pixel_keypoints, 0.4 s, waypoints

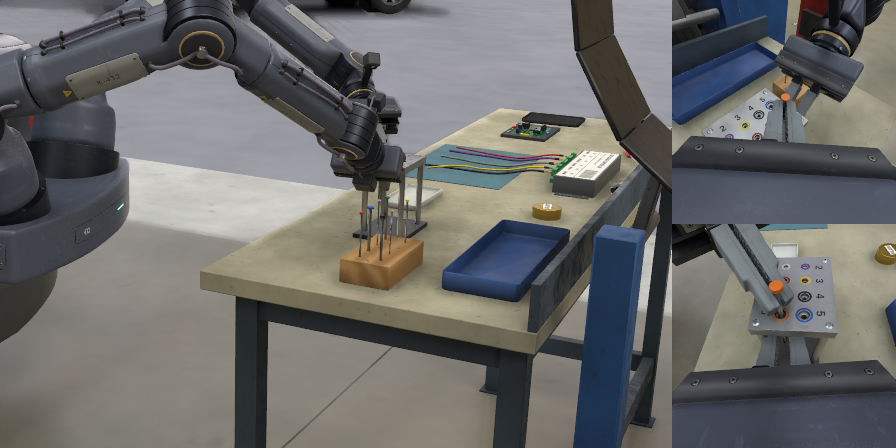R 73 -70 1891, 22 31 92, 96 11 -27, 11. L 74 -124 1890, 22 66 -71, -96 4 -26, 3. Base. Camera 565, 3 -96 -29

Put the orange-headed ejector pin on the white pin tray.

R522380474526419476547422475 L528276491539336491550336491 B500500500
